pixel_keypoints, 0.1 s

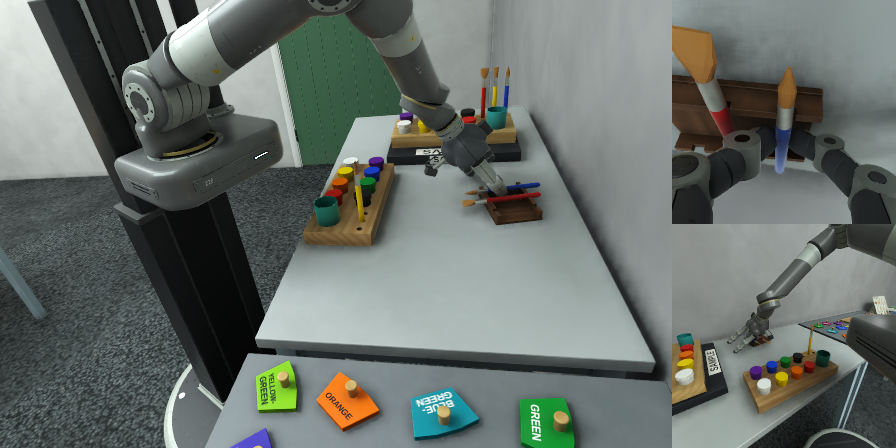R 373 -87 978, 68 64 36, 0 -49 87, 7, tips 0 -18 175, 30 120 161, 0 13 178, -30 120 161. Base. Camera 530, -14 -84 -53

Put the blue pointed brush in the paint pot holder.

R630383496661441499658435493t500506497i500492506m500490495r500492506
